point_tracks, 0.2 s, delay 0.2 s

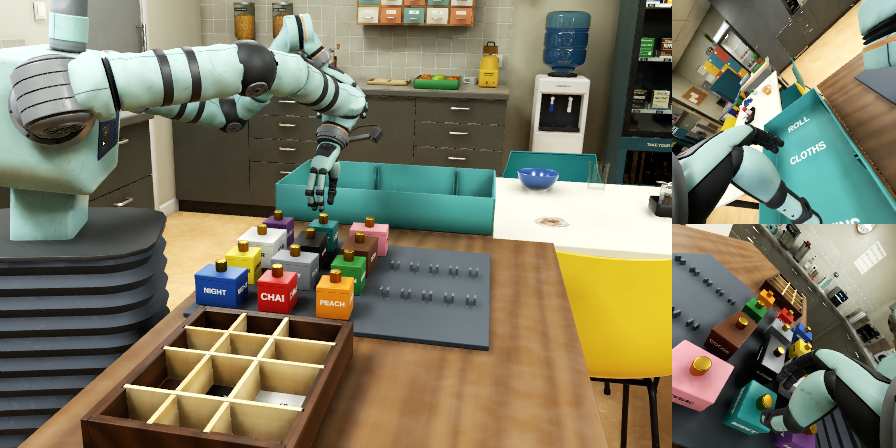R -23 -42 1318, -2 96 28, -47 24 -85, 37, tips 13 14 104, 20 64 105, 5 64 105. L 12 -249 1537, -2 96 28, -99 2 -12, 81, tips 13 10 103, 18 -89 104, 3 -90 105. Base. Camera 438, 1 -96 -28
0: (324.1, 139.8, 1.284)
1: (330.3, 198.1, 1.342)
2: (316.2, 204.4, 1.293)
3: (0.013, 0.014, 0.104)
4: (0.020, 0.064, 0.105)
5: (0.005, 0.064, 0.105)
10: (341.5, 58.8, 1.503)
11: (318.4, 113.2, 1.531)
12: (362.4, 113.2, 1.543)
13: (0.013, 0.010, 0.103)
14: (0.018, -0.089, 0.104)
15: (0.003, -0.090, 0.105)
base: (0.000, 0.000, 0.000)

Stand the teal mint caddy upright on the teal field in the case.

0: (324.0, 152.2, 1.290)
1: (328.3, 210.6, 1.341)
2: (318.2, 215.4, 1.306)
3: (0.013, 0.023, 0.105)
4: (0.020, 0.055, 0.105)
5: (0.006, 0.055, 0.105)
10: (341.5, 58.9, 1.503)
11: (318.4, 113.2, 1.531)
12: (362.4, 113.3, 1.543)
